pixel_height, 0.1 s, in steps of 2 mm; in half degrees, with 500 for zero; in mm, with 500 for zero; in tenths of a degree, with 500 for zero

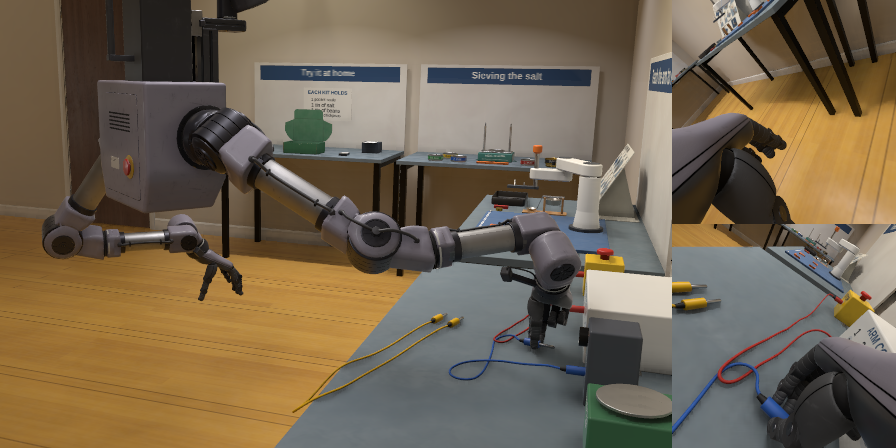R 401 500 1340, -7 100 3, 34 -1 94, 10, tips 15 32 124, 22 59 125, 5 55 125, -12 41 57, -27 38 53. L -319 613 1970, 0 100 0, -82 0 -57, 96, tips 15 12 123, 26 -105 124, 5 -106 125, -16 -106 122, -40 -102 103. Base. Camera 1301, 0 20 98, 100 -2 0

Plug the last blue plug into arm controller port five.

R537337398499495499490t502519494i499492497m500491496r500500500l500501499 L220293344500500500500 B500500500
